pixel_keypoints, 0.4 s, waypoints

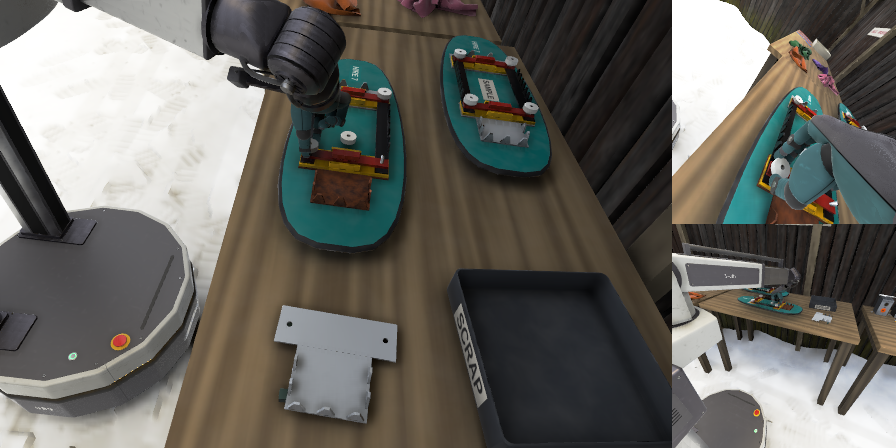R -44 -130 682, -9 68 73, 18 -71 68, 19, tips 15 29 121, 24 62 123, 7 64 123, -8 29 65, -17 31 57. Base. Camera 1338, 10 -67 -73

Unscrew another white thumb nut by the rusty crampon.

R478272494475383505470369487t500513496i499494499m500491497r500500499l501499501 B500500500
